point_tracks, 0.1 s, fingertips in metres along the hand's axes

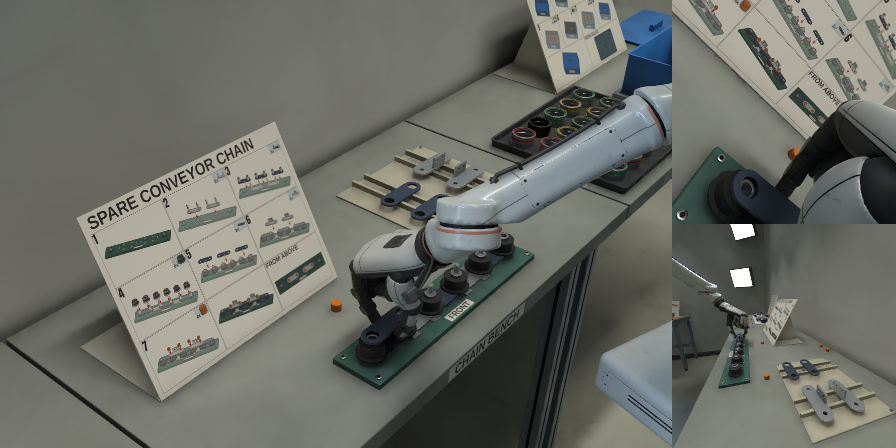R 81 154 1446, 7 75 65, -77 -37 52, 16, tips 22 39 176, 22 90 177, 9 63 90, -15 60 80, -31 59 72. Base. Camera 968, 3 -84 -54
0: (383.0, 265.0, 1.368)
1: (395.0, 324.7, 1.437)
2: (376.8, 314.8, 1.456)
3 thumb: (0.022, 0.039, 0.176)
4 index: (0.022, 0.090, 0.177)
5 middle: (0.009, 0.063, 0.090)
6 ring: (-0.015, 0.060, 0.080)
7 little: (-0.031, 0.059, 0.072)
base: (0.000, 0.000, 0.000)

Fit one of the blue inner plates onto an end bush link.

0: (382.7, 267.0, 1.370)
1: (390.9, 324.4, 1.443)
2: (380.4, 318.7, 1.454)
3 thumb: (0.024, 0.061, 0.170)
4 index: (0.025, 0.070, 0.171)
5 middle: (0.009, 0.064, 0.090)
7 little: (-0.030, 0.059, 0.073)
